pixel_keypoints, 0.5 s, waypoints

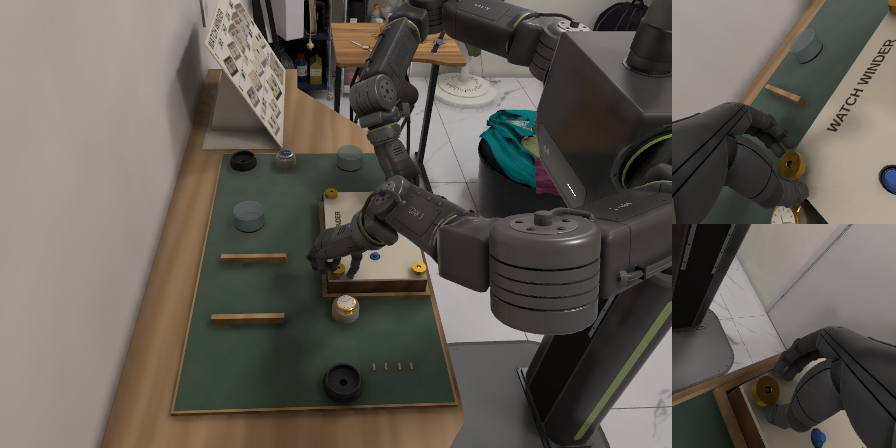R 127 -58 1049, -3 75 66, 54 57 -62, 31, tips 9 19 104, 20 62 105, 5 62 105, -8 33 55, -18 33 50. L 0 77 893, -3 74 67, 96 22 -20, 35, tips 12 -15 105, 20 -62 105, 5 -62 105, -8 -34 55, -18 -33 50. Base. Camera 1539, 3 -75 -67

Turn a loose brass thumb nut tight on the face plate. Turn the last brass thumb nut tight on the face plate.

R570375510554439511572461508t504498501i500500500m500500500r500500499l500500500 L502486500514570501486560500t500498500i500500500m500500500r500500500l500500500 B500500500
